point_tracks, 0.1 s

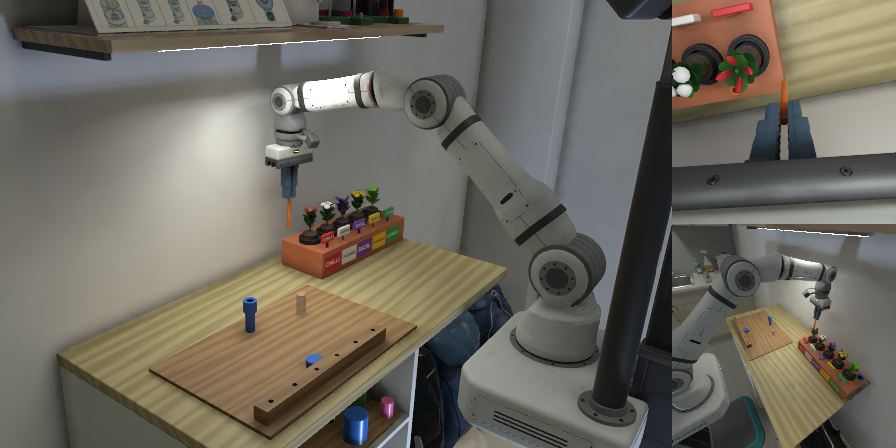R -113 -76 1531, -3 94 35, -69 23 -68, 6. Base. Camera 665, 3 -94 -35
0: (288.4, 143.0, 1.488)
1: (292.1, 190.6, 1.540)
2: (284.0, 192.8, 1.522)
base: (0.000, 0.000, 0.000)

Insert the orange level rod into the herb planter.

0: (299.4, 137.9, 1.529)
1: (301.6, 184.6, 1.579)
2: (296.0, 186.3, 1.564)
